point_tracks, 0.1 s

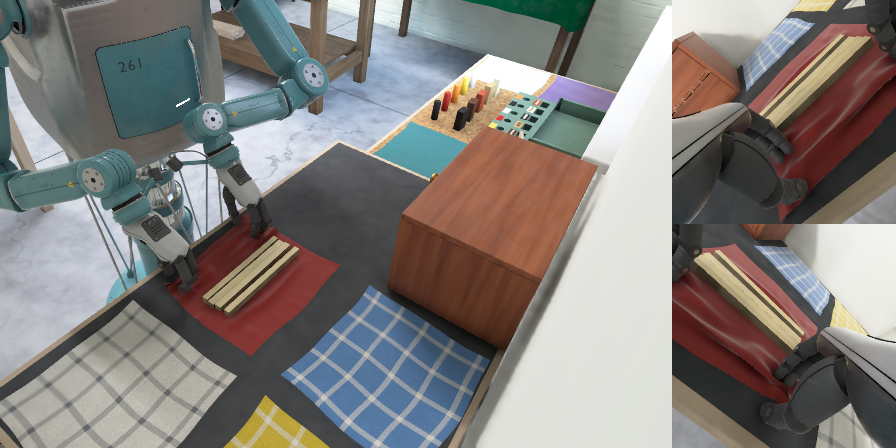R -295 97 873, -6 75 66, 81 42 -40, 33, tips 15 23 124, 21 71 125, 4 71 126. L -190 3 987, -6 75 66, -81 -42 40, 34, tips 15 -23 124, 21 -73 126, 4 -71 125. Base. Camera 687, 6 -74 -67
0: (164.7, 227.6, 0.793)
1: (166.8, 268.7, 0.883)
2: (186.1, 282.0, 0.862)
3: (0.015, 0.023, 0.124)
4: (0.021, 0.071, 0.125)
5: (0.004, 0.071, 0.126)
10: (240.7, 178.1, 0.908)
11: (235.5, 219.1, 0.998)
12: (254.3, 229.9, 0.976)
13: (0.015, -0.023, 0.124)
14: (0.021, -0.073, 0.126)
15: (0.004, -0.071, 0.125)
base: (0.000, 0.000, 0.000)

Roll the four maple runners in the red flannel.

0: (163.6, 226.4, 0.793)
1: (165.8, 267.6, 0.884)
2: (185.1, 280.8, 0.863)
3: (0.015, 0.022, 0.124)
4: (0.021, 0.070, 0.125)
5: (0.004, 0.071, 0.125)
10: (239.6, 177.3, 0.908)
11: (234.7, 218.3, 0.999)
12: (253.2, 228.9, 0.977)
14: (0.021, -0.071, 0.126)
